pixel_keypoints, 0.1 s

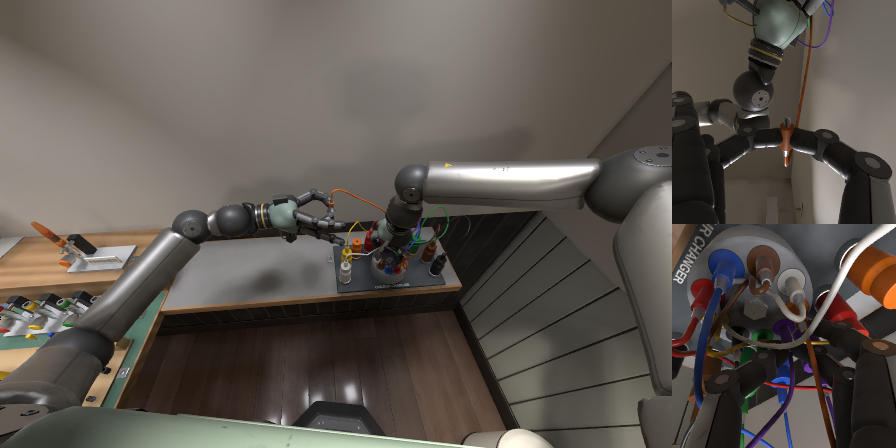R 170 63 718, 9 40 91, -82 -49 29, 0, tips 0 -4 143, 23 31 146, 0 14 148, -23 41 147. L -5 -40 542, 99 -14 8, -16 -74 65, 4, tips 0 14 128, 23 -88 141, 0 -8 130, -23 -78 145. Base. Camera 1510, 0 -69 -72

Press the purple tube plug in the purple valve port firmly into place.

R559505493555528496551525492t500511494i500500500m500481491r500499500 L446484499496470495498478504t500485491i500498499m500526476r500499500 B500500500
